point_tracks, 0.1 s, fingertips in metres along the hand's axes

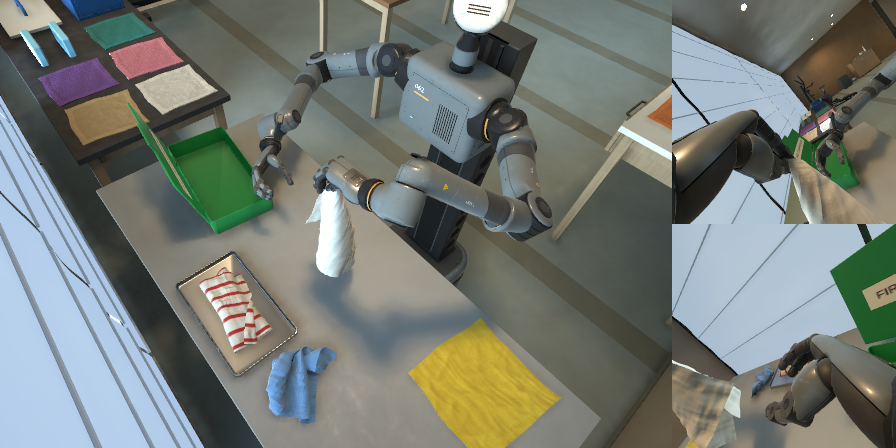R -162 -107 1209, 59 77 -24, -78 48 -39, 51, tips 17 13 124, 27 80 124, 6 80 125, -16 80 121. L -14 -91 950, -45 18 87, 59 80 14, 0, tips 13 -42 123, 23 -47 124, 6 -51 126, -13 -48 120. Base. Camera 1106, 3 -60 -80
0: (255.1, 154.7, 1.237)
1: (288.4, 179.9, 1.222)
2: (267.8, 191.0, 1.195)
3 thumb: (0.017, 0.013, 0.124)
4 index: (0.027, 0.080, 0.124)
5 middle: (0.006, 0.080, 0.125)
6 ring: (-0.016, 0.080, 0.121)
10: (354.9, 166.5, 0.845)
11: (331.3, 186.0, 0.952)
12: (326.0, 178.8, 0.949)
13 thumb: (0.013, -0.042, 0.123)
14 index: (0.023, -0.047, 0.124)
15 middle: (0.006, -0.051, 0.126)
16 ring: (-0.013, -0.048, 0.120)
base: (0.000, 0.000, 0.000)

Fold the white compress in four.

0: (255.3, 155.0, 1.236)
1: (288.8, 180.0, 1.223)
2: (268.3, 191.2, 1.194)
4 index: (0.026, 0.080, 0.124)
5 middle: (0.006, 0.080, 0.124)
6 ring: (-0.015, 0.080, 0.121)
10: (355.2, 166.5, 0.846)
11: (331.6, 185.9, 0.952)
12: (326.3, 178.7, 0.949)
13 thumb: (0.022, -0.079, 0.103)
14 index: (0.022, -0.025, 0.112)
15 middle: (0.006, -0.036, 0.118)
16 ring: (-0.012, -0.049, 0.120)
